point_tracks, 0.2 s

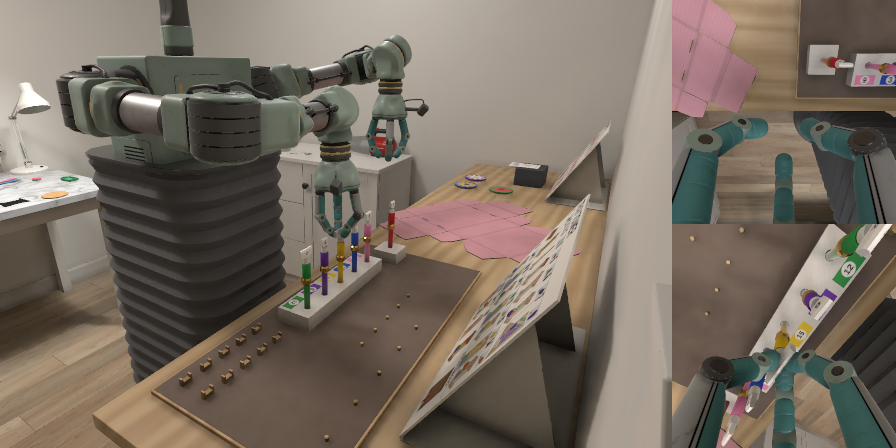R 6 14 869, 4 94 33, -86 -13 49, 1, tips 0 -12 145, 5 4 145, -5 3 145. L 135 -183 1098, 0 94 35, -5 35 -94, 35, tips 0 26 147, 22 -13 146, -22 -13 146. Base. Camera 1274, 0 -94 -35
0: (335.4, 172.7, 0.830)
1: (342.1, 230.7, 0.864)
2: (333.4, 229.3, 0.874)
3: (0.000, -0.012, 0.145)
4: (0.005, 0.004, 0.145)
5: (-0.005, 0.003, 0.145)
10: (388.7, 104.9, 1.056)
11: (387.5, 154.8, 1.072)
12: (386.0, 150.7, 1.124)
13: (0.000, 0.026, 0.147)
14: (0.022, -0.013, 0.146)
15: (-0.022, -0.013, 0.146)
base: (0.000, 0.000, 0.000)

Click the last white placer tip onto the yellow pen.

0: (335.3, 178.2, 0.834)
1: (344.8, 236.4, 0.864)
2: (329.8, 233.8, 0.881)
3: (0.000, 0.007, 0.134)
4: (-0.018, -0.011, 0.126)
5: (0.018, -0.010, 0.126)
10: (389.0, 105.0, 1.056)
11: (387.7, 154.9, 1.072)
12: (386.3, 150.8, 1.124)
15: (-0.022, -0.012, 0.147)
